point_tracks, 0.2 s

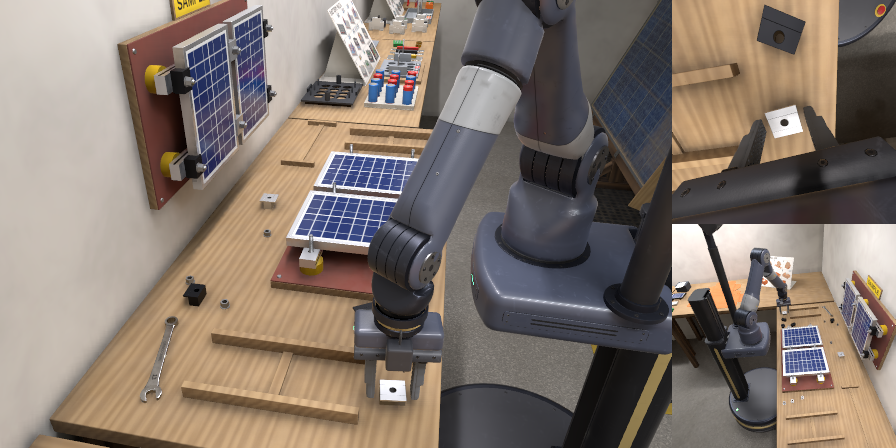R 78 227 743, -1 86 51, 100 3 -3, 50. Base. Camera 604, 1 -86 -52
0: (397.8, 320.5, 0.681)
1: (366.4, 385.5, 0.744)
2: (417.0, 387.7, 0.741)
base: (0.000, 0.000, 0.000)

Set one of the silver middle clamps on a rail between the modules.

0: (398.4, 320.4, 0.681)
1: (374.4, 385.8, 0.743)
2: (410.0, 387.3, 0.742)
